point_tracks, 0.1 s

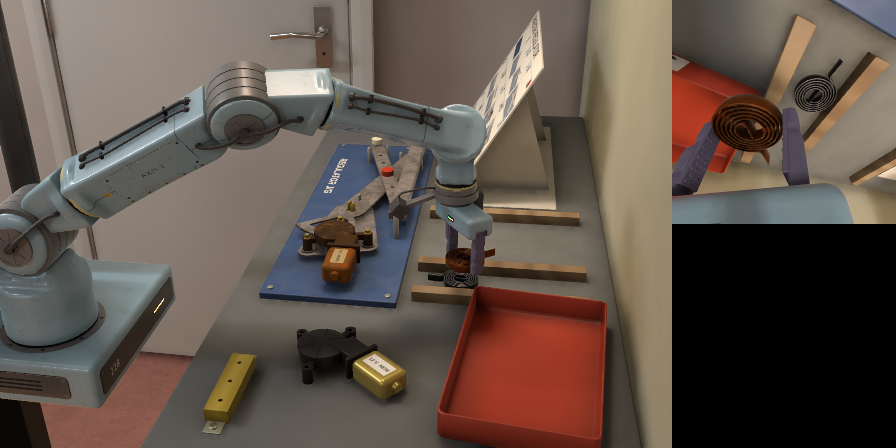R 189 39 1318, 4 89 45, -40 -40 82, 61. Base. Camera 727, -4 -89 -46
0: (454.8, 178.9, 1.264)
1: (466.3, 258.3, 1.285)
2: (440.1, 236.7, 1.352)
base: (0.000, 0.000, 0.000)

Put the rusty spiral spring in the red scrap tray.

0: (477.8, 192.3, 1.225)
1: (485.8, 273.3, 1.247)
2: (465.4, 252.0, 1.310)
